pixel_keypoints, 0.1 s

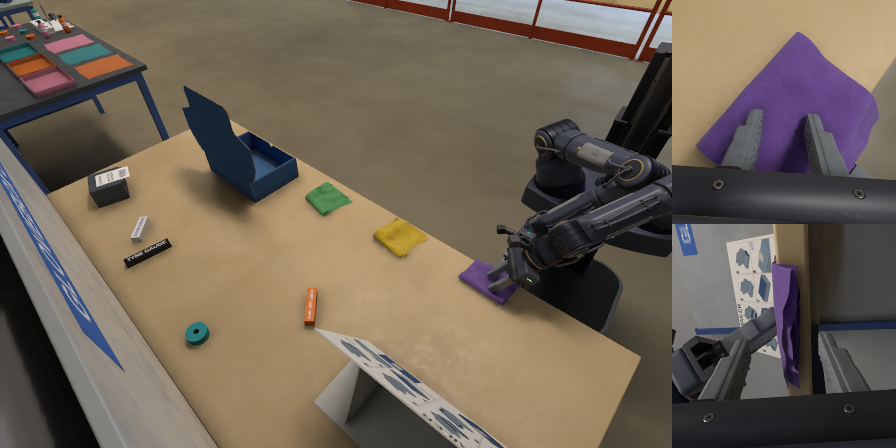R 491 115 1100, -72 43 -54, -2 76 64, 58. L 427 154 1028, -50 53 68, 21 -69 69, 36. Base. Camera 1675, -6 -71 -70

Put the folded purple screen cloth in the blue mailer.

R682534497668547495660575494 L692553502654572502656596502 B500500500
